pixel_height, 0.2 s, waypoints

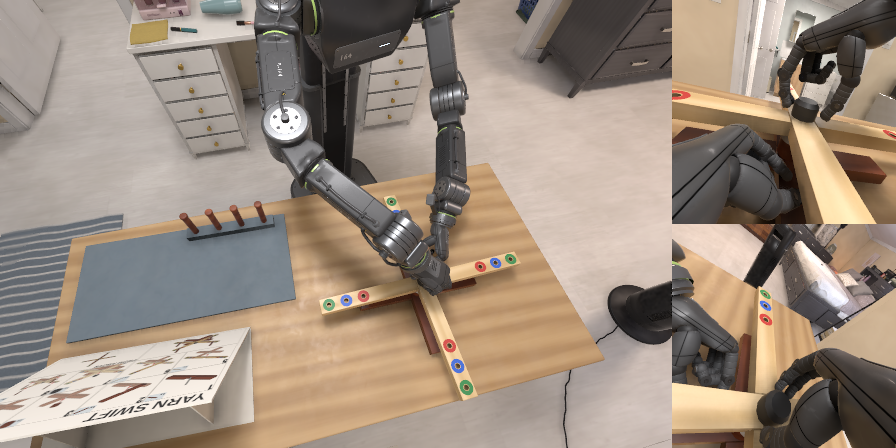R 209 672 229, -1 100 0, 95 1 -30, 37, tips 12 15 104, 20 63 105, 5 65 105, -8 34 55, -18 33 49. L 209 737 293, -73 57 -38, -46 0 89, 4, tips 13 -27 105, 13 -51 105, 5 -37 62, -8 -34 55, -18 -33 50. Base. Camera 767, 1 88 48, 100 -1 0

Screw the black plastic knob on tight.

R425279094500471499499t500499500i500500500m500499500r500500500l500500502 L414263026500500500502t494501500i499499500m500500500r500500501l500500500 B500500500
